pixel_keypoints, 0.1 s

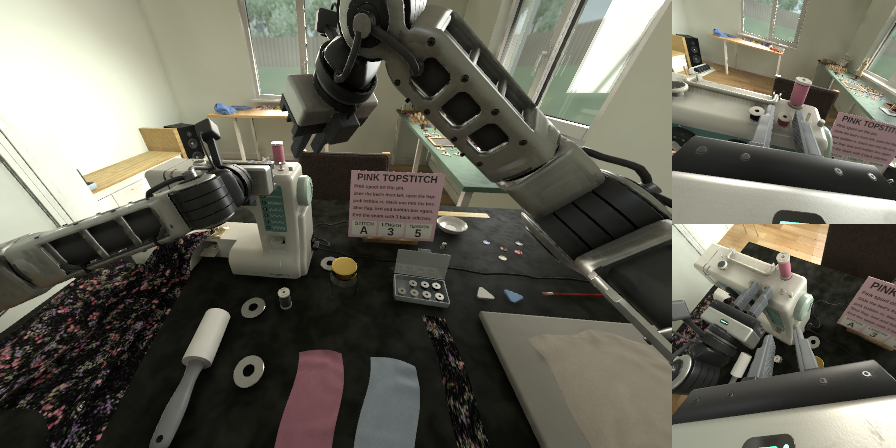R -47 -126 369, -41 27 87, 81 -34 49, 27. L -165 -124 485, 5 -46 89, 100 3 -4, 26. Base. Head 6 34. Camera 478, 0 -82 -57

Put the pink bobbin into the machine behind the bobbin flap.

L399436499431412499416412498 B500500500 E500500
